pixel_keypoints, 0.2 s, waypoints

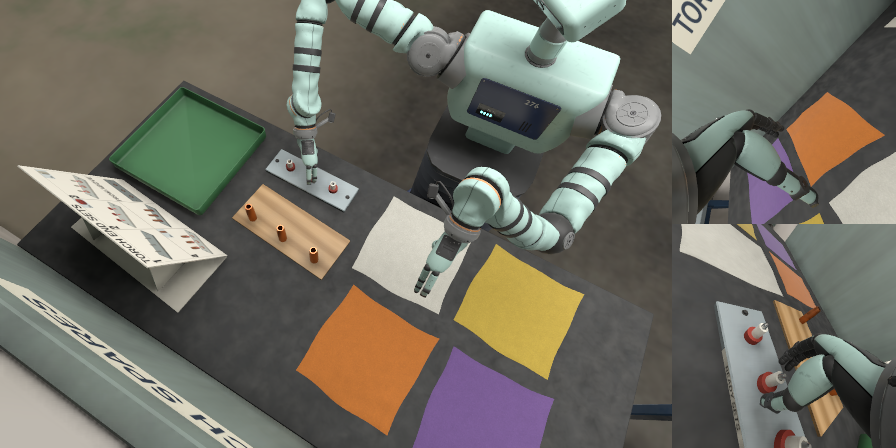R -72 -153 1153, -4 45 89, 8 89 -44, 46, tips 13 10 105, 18 68 105, 3 68 106. L 191 93 801, -2 42 91, 47 -79 38, 81, tips 13 10 103, 18 -89 104, 3 -89 105. Base. Camera 1028, 2 -42 -91

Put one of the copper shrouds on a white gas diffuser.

R474379490474407490475430493t500500500i500500500m500500500 L607534500601536500582598500
